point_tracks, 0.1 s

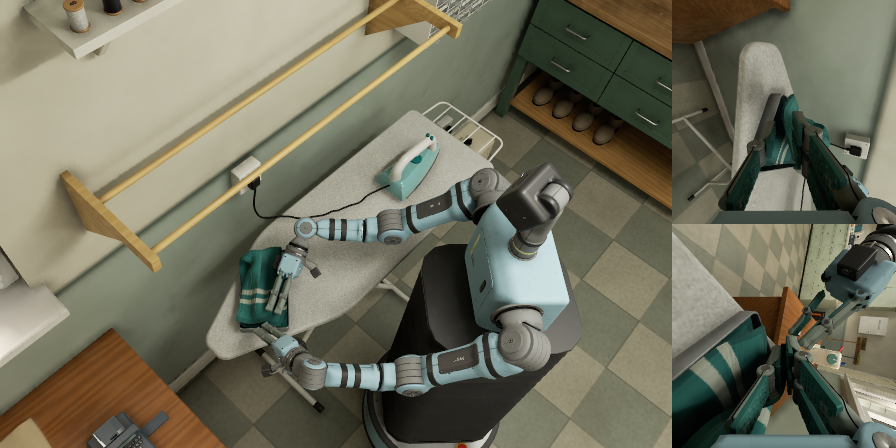R -166 227 1761, -35 93 -8, -9 -12 -99, 4. L -190 296 1720, -58 -28 76, -24 -84 -49, 21. Camera 2571, 7 -54 -84
0: (290.1, 264.8, 1.771)
1: (275.3, 305.8, 1.773)
2: (273.7, 305.8, 1.749)
10: (287.8, 352.9, 1.628)
11: (262.0, 327.8, 1.710)
12: (266.5, 339.2, 1.730)

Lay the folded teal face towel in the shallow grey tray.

0: (290.4, 266.7, 1.777)
1: (277.3, 308.0, 1.782)
2: (275.5, 308.3, 1.756)
